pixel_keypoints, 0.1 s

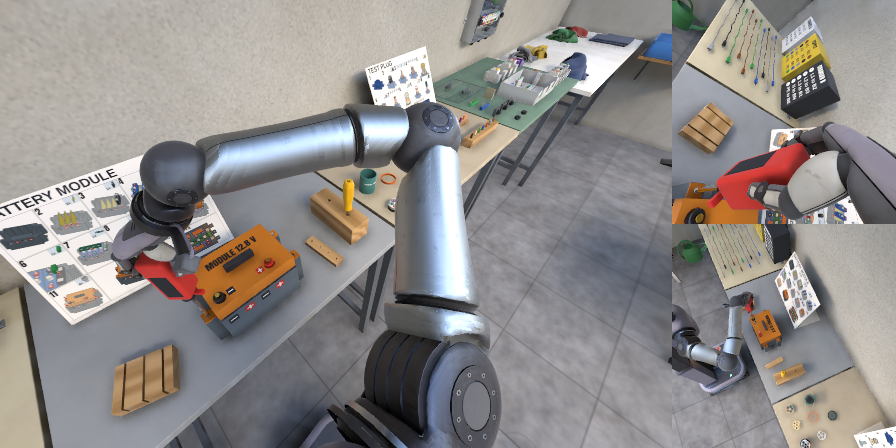R -270 70 412, -4 58 81, -98 12 -13, 34, tips 21 15 104, 18 63 106, 2 61 106, -12 60 102. Base. Head -48 49. Camera 645, 0 -66 -75

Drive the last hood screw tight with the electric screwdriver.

R280502518342564511316569516t498540483i500475492m502488496r501495499 B500500500 E501500
